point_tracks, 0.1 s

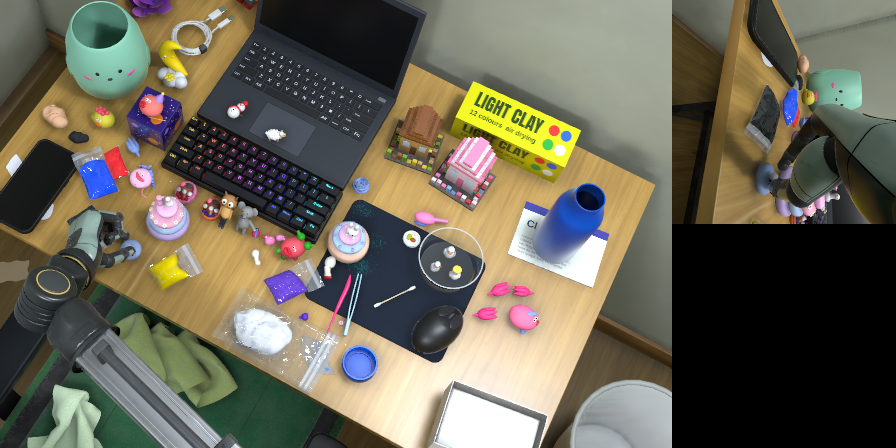R -337 30 1525, 56 7 82, -37 -87 33, 4, tips 15 33 124, 16 60 125, 6 44 75, -10 40 66. Camera 1470, 8 -38 -92
0: (63.8, 237.3, 1.426)
1: (126.1, 248.4, 1.521)
2: (121.6, 235.2, 1.528)
3: (0.015, 0.033, 0.124)
4: (0.016, 0.060, 0.125)
5: (0.006, 0.044, 0.075)
6: (-0.010, 0.040, 0.066)

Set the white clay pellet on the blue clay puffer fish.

0: (61.6, 233.0, 1.425)
1: (124.1, 244.5, 1.519)
2: (119.6, 231.1, 1.527)
4: (0.015, 0.060, 0.125)
5: (0.006, 0.044, 0.074)
